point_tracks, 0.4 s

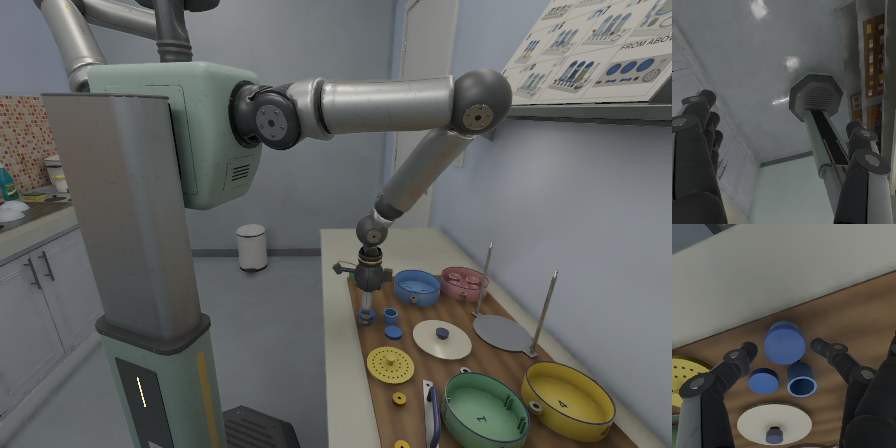R 84 233 819, -1 93 37, 19 -36 91, 55, tips 0 -37 145, 23 103 129, 0 35 147, -23 102 129. L -545 -362 1124, -2 94 35, 94 13 -31, 126, tips 0 76 145, 23 -74 147, 0 -74 147, -23 -74 147. Base. Camera 1367, 2 -94 -35
0: (368.5, 270.7, 0.775)
1: (364.8, 318.6, 0.785)
2: (367.5, 301.4, 0.853)
3: (0.000, -0.037, 0.145)
4: (0.023, 0.103, 0.129)
5: (0.000, 0.035, 0.147)
6: (-0.023, 0.102, 0.129)
10: (182.4, 89.5, 1.083)
11: (203.4, 125.6, 1.102)
12: (172.1, 124.2, 1.147)
13: (0.000, 0.076, 0.145)
14: (0.023, -0.074, 0.147)
15: (0.000, -0.074, 0.147)
16: (-0.023, -0.074, 0.147)
base: (0.000, 0.000, 0.000)

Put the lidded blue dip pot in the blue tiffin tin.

0: (368.6, 271.7, 0.777)
1: (365.0, 319.1, 0.788)
2: (367.6, 302.5, 0.854)
3: (0.000, -0.035, 0.145)
5: (0.000, 0.033, 0.147)
10: (182.4, 89.5, 1.083)
11: (203.4, 125.6, 1.102)
12: (172.0, 124.3, 1.147)
